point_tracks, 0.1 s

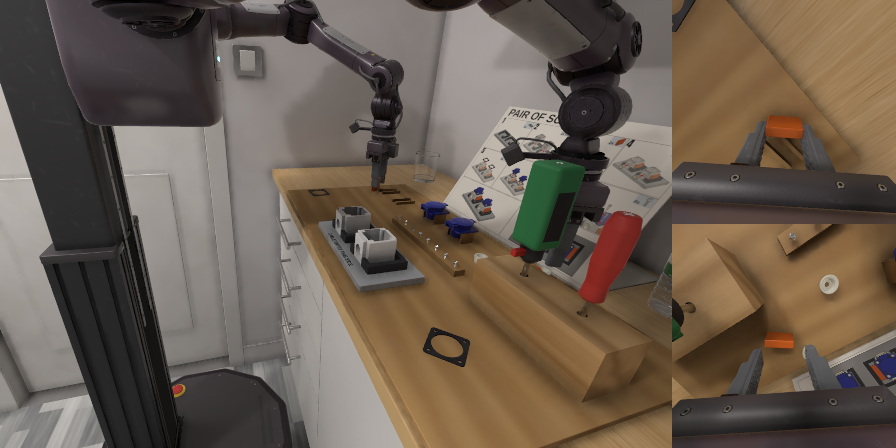R 334 41 527, -5 91 41, 14 -40 91, 49. L 125 -127 981, -5 91 41, 48 -34 81, 39. Base. Camera 317, 5 -91 -41
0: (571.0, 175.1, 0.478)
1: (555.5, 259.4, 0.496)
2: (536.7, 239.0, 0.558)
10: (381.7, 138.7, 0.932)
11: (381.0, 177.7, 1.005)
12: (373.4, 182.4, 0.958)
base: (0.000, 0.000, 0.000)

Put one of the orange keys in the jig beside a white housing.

0: (577.7, 178.0, 0.472)
1: (558.5, 262.7, 0.491)
2: (544.6, 242.5, 0.552)
10: (381.7, 138.7, 0.932)
11: (380.4, 178.1, 1.001)
12: (374.0, 181.9, 0.962)
